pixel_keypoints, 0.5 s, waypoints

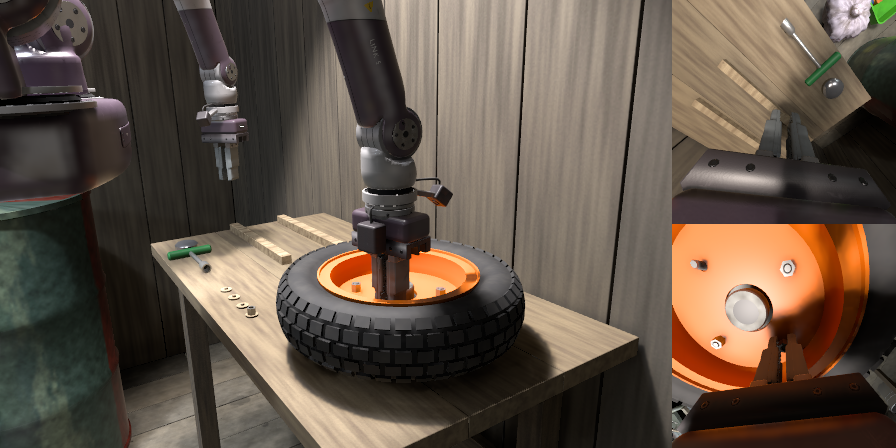R 74 102 694, 4 97 26, 68 16 -71, 12. L -245 -114 1177, 4 96 27, -90 -8 42, 13. Base. Camera 380, -4 -96 -27

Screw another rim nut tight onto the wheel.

R551485503539608506568620497 L387345501387424501399425500 B500500500
